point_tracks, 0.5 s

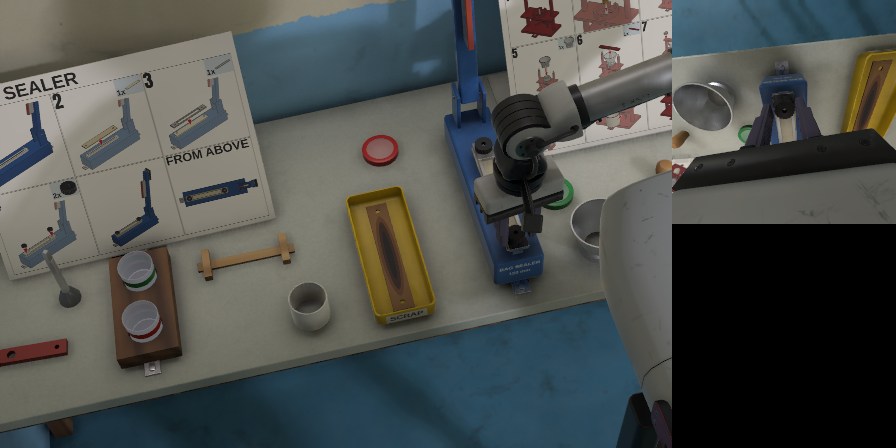R 253 10 1574, 10 59 80, -94 31 -11, 32. Camera 1384, -10 -59 -80
0: (518.3, 177.4, 1.477)
1: (532.5, 224.7, 1.577)
2: (498.2, 236.2, 1.571)

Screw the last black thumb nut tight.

0: (518.0, 177.4, 1.477)
1: (522.1, 229.3, 1.574)
2: (507.9, 231.6, 1.574)
